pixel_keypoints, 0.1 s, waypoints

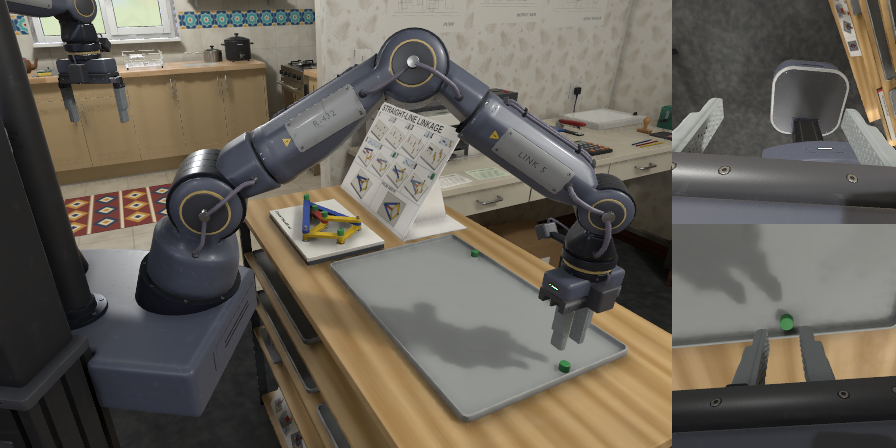R 359 175 712, 1 90 43, 92 -18 35, 28. L -528 -240 1027, 2 91 42, 99 4 -14, 110. Base. Camera 536, -2 -91 -42

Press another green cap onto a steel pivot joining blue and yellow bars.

R747581505719686504742674504 L250254500291339500237338500 B500500500
